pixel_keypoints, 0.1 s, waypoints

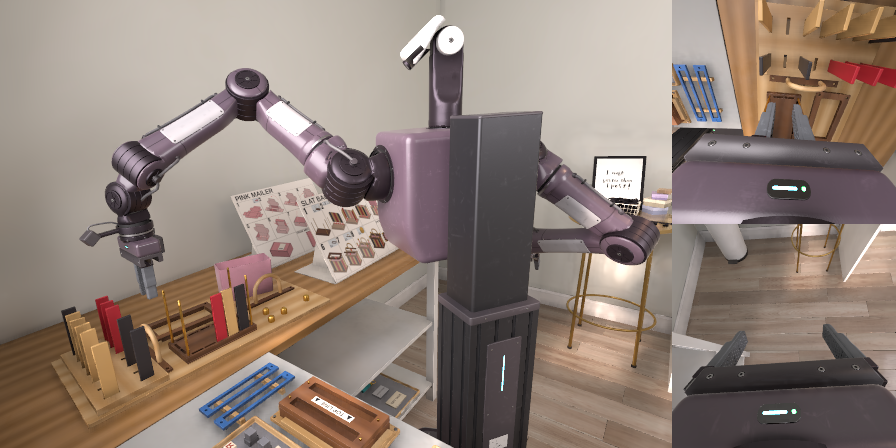R 638 136 1384, 44 52 73, 81 12 -58, 110. L -404 143 852, 6 96 27, -72 -15 68, 24. Base. Camera 542, -6 -96 -27

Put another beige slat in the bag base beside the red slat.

R676532500660552500700561500 L258535455268613457275621456 B500500500
